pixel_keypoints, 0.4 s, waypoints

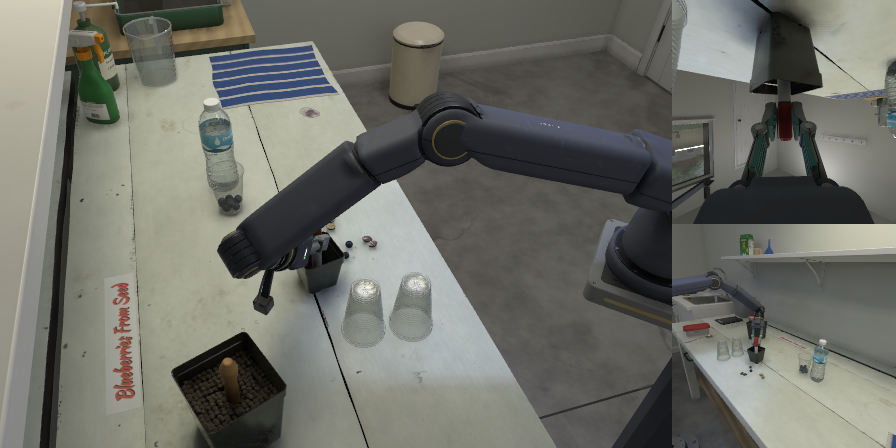R -37 26 959, 36 -6 93, -89 -30 33, 19. Camera 771, 0 -74 -67

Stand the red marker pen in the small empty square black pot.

R444532501494531496460513506
